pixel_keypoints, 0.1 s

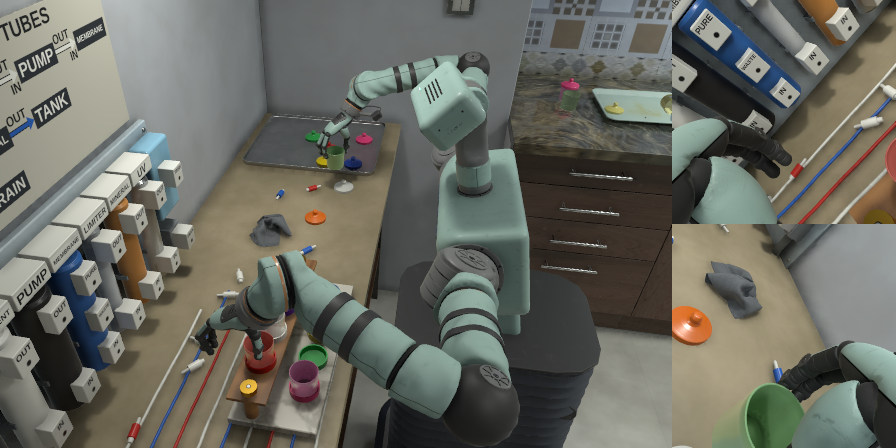R -3 -205 1538, 0 80 60, -92 23 -31, 46, tips 12 9 105, 20 68 105, 6 68 105. L -161 200 855, 0 81 59, 97 13 -18, 64, tips 13 -1 105, 20 -77 105, 5 -78 105. Base. Camera 1727, 0 -81 -59

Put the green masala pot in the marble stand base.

R496343467504399468488406467t501511499i499494500m500494499 L389604500424693500373679501t500500500i500500500m500500500 B500500500
